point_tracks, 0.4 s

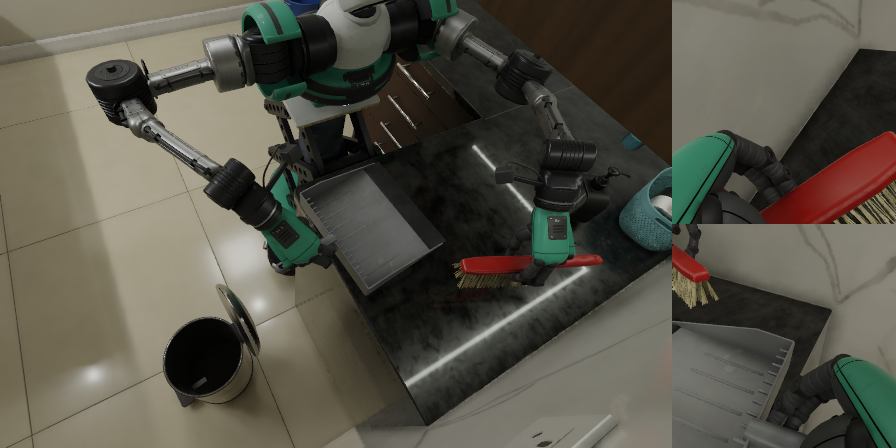R -26 40 682, 34 18 92, 58 74 -35, 16, tips 16 31 124, 23 62 126, 7 62 125, -10 43 56, -22 42 50. L 345 79 677, -10 51 85, -8 -86 51, 30, tips 15 -23 124, 24 -68 125, 6 -68 125, -10 -43 56, -22 -42 51. Camera 1573, 11 -50 -86
0: (293.9, 234.7, 0.572)
1: (316.3, 236.9, 0.689)
2: (326.8, 250.9, 0.676)
3: (0.016, 0.031, 0.124)
4: (0.023, 0.062, 0.126)
5: (0.007, 0.062, 0.125)
6: (-0.010, 0.043, 0.056)
7: (-0.022, 0.042, 0.050)
10: (553.3, 233.8, 0.575)
11: (509.7, 252.3, 0.690)
12: (518.5, 276.2, 0.665)
13: (0.015, -0.023, 0.124)
14: (0.024, -0.068, 0.125)
15: (0.006, -0.068, 0.125)
16: (-0.010, -0.043, 0.056)
17: (-0.022, -0.042, 0.051)

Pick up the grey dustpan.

0: (247.8, 269.1, 0.538)
1: (280.1, 268.6, 0.654)
2: (286.4, 277.7, 0.646)
3: (0.018, 0.057, 0.114)
4: (0.021, 0.047, 0.120)
5: (0.006, 0.048, 0.119)
6: (-0.010, 0.044, 0.056)
7: (-0.022, 0.042, 0.051)
10: (555.9, 226.4, 0.583)
11: (515.2, 250.0, 0.694)
12: (516.7, 265.9, 0.675)
13: (0.017, -0.052, 0.115)
14: (0.021, -0.053, 0.121)
15: (0.005, -0.054, 0.120)
16: (-0.011, -0.043, 0.056)
17: (-0.021, -0.041, 0.051)
